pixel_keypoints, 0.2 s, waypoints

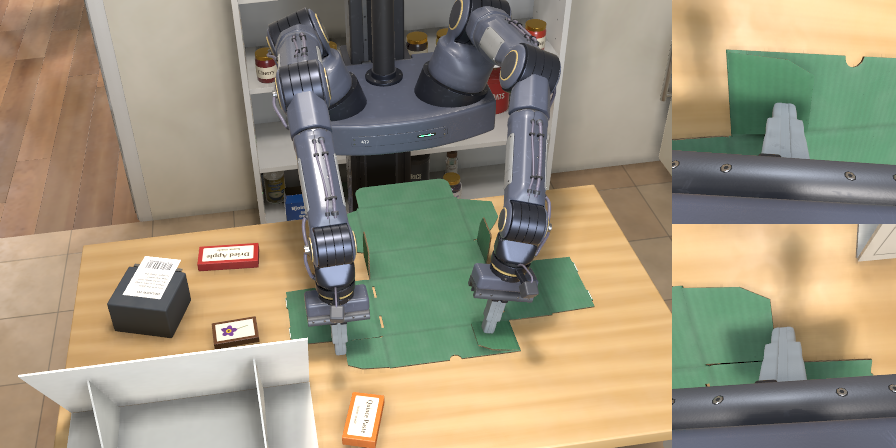R 8 225 1646, 6 84 54, -99 12 -7, 0. L 283 187 1659, -18 85 50, -98 -9 -20, 0. Base. Camera 1218, -5 -78 -62

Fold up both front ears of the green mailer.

R501599497511677497500679497 L668578505643655505656656506 B500500500
